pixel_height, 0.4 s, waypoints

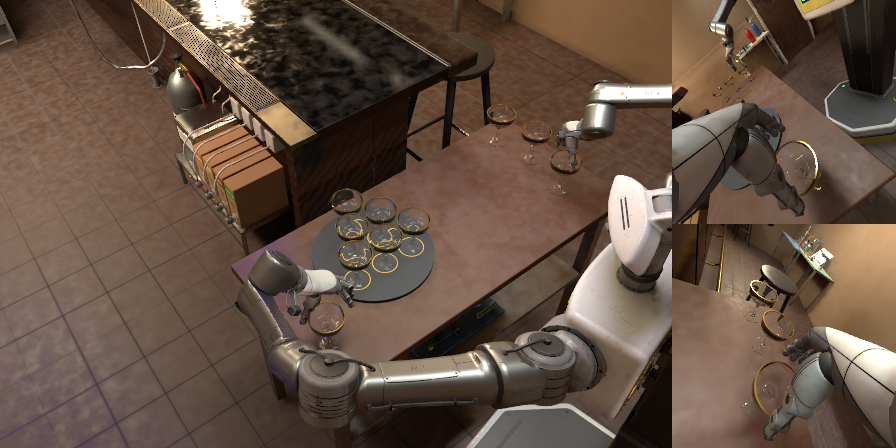R 611 1232 1398, 0 100 0, 1 0 100, 104, tips 9 -9 133, 25 111 135, 7 111 135, -12 112 131. L -85 1219 859, 0 100 0, -87 0 -48, 104, tips 9 9 133, 25 -111 135, 7 -111 136, -11 -111 131. Base. Camera 1368, -4 73 68, 100 5 0

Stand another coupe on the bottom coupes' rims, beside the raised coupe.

R563161109500500500483t502511500i500491500m500490500r500489500 L326310150500500500499t500501500i500500500m500500500r500501500 B500500500
